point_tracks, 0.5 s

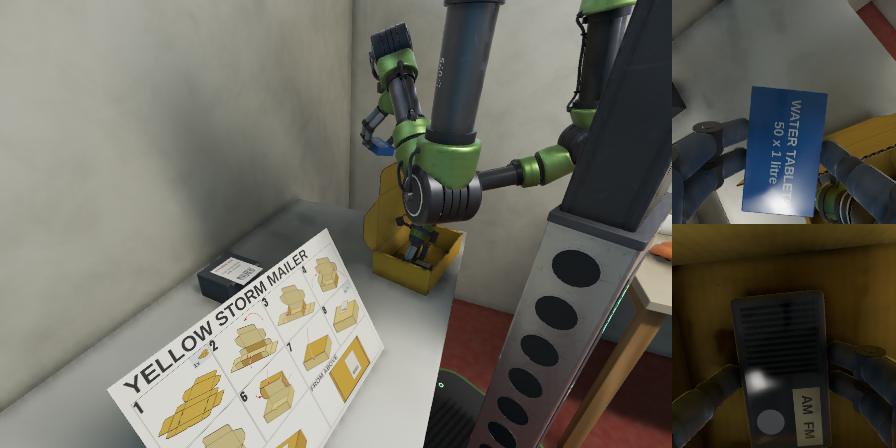R 228 118 951, -11 83 55, 61 -38 70, 58, tips 0 -37 145, 12 37 146, -12 37 147. L 114 -217 836, -29 68 67, 89 -6 45, 44, tips 0 31 145, 12 -30 146, -12 -31 146. Base. Camera 582, 0 -88 -48
0: (421.1, 229.5, 0.885)
1: (404.9, 268.3, 0.924)
2: (416.3, 256.3, 0.978)
3: (0.000, -0.037, 0.145)
4: (0.012, 0.037, 0.146)
5: (-0.012, 0.037, 0.147)
10: (397.2, 98.1, 0.756)
11: (388.0, 141.7, 0.850)
12: (367.9, 140.4, 0.822)
13: (0.000, 0.031, 0.145)
14: (0.012, -0.030, 0.146)
15: (-0.012, -0.031, 0.146)
base: (0.000, 0.000, 0.000)

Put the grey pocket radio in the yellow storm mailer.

0: (421.1, 229.6, 0.885)
1: (403.9, 269.5, 0.919)
2: (417.3, 255.3, 0.983)
3: (0.000, -0.045, 0.145)
4: (0.012, 0.044, 0.146)
5: (-0.012, 0.044, 0.147)
10: (397.3, 98.0, 0.755)
11: (385.9, 141.5, 0.847)
12: (370.3, 140.5, 0.825)
13: (0.000, 0.015, 0.141)
14: (0.012, -0.017, 0.143)
15: (-0.012, -0.017, 0.143)
base: (0.000, 0.000, -0.001)
